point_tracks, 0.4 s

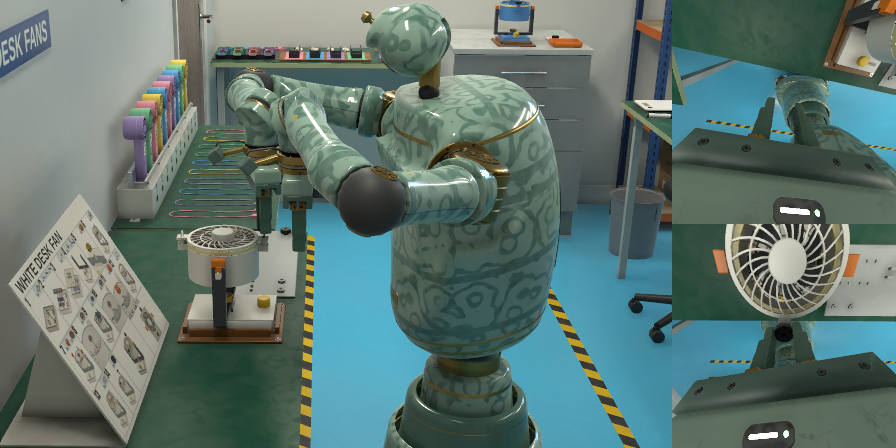R -133 1 1813, -1 94 34, -25 -33 91, 23. L -60 26 1614, 0 94 34, 1 -34 94, 26. Base. Camera 807, 1 -94 -33
0: (261.8, 160.8, 1.773)
1: (265.1, 227.2, 1.794)
2: (260.9, 219.5, 1.833)
10: (297.7, 169.2, 1.573)
11: (299.0, 234.1, 1.636)
12: (297.8, 244.1, 1.593)
base: (0.000, 0.000, 0.000)

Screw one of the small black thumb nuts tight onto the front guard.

0: (261.6, 163.9, 1.775)
1: (263.7, 228.0, 1.806)
2: (261.8, 224.5, 1.824)
10: (297.7, 169.2, 1.574)
11: (299.0, 234.1, 1.636)
12: (297.8, 244.1, 1.593)
